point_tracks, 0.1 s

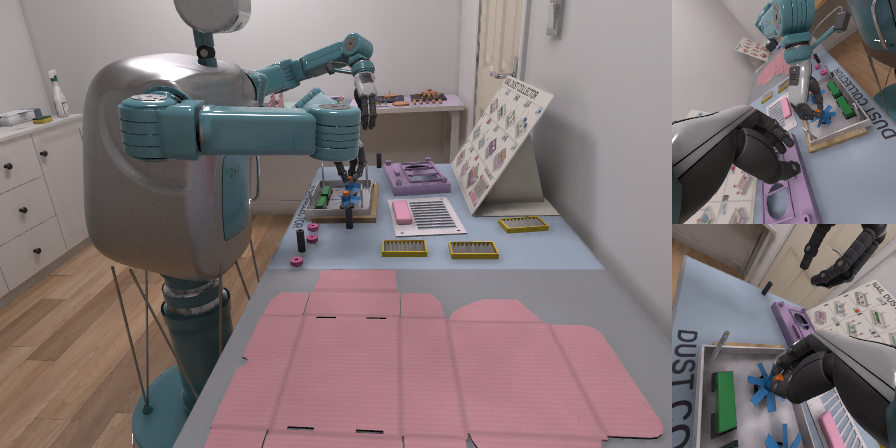R 34 -124 1214, 6 92 39, 78 -28 55, 7, tips 15 36 124, 24 56 125, 6 59 125. L 84 -281 1299, 6 92 39, -23 -36 90, 22, tips 15 -28 125, 24 -66 126, 7 -66 125. Base. Camera 418, -6 -92 -39
0: (345.8, 129.7, 1.167)
1: (344.1, 176.7, 1.206)
2: (352.0, 174.4, 1.221)
3: (0.015, 0.036, 0.124)
4: (0.024, 0.056, 0.125)
5: (0.006, 0.059, 0.125)
10: (363.3, 77.9, 1.253)
11: (362.9, 121.4, 1.318)
12: (367.2, 123.9, 1.280)
13: (0.015, -0.028, 0.125)
14: (0.024, -0.066, 0.126)
15: (0.007, -0.066, 0.125)
base: (0.000, 0.000, 0.000)

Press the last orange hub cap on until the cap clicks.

0: (345.8, 127.9, 1.166)
1: (345.0, 174.8, 1.207)
2: (350.9, 173.1, 1.218)
3: (0.016, 0.040, 0.123)
4: (0.023, 0.054, 0.125)
5: (0.006, 0.058, 0.124)
10: (363.3, 77.9, 1.253)
11: (362.9, 121.4, 1.318)
12: (367.2, 123.9, 1.279)
